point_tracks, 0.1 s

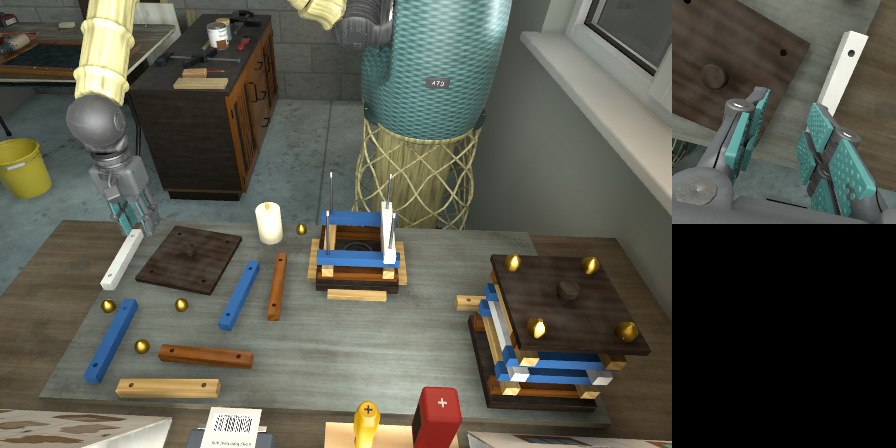R -409 -5 860, 0 75 67, -100 -2 3, 38. Base. Camera 1514, 0 -74 -67
0: (118.4, 173.2, 0.781)
1: (152.6, 221.1, 0.860)
2: (125.1, 220.5, 0.861)
base: (0.000, 0.000, 0.000)

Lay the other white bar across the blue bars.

0: (100.1, 180.9, 0.793)
1: (135.0, 227.5, 0.872)
2: (107.8, 226.8, 0.874)
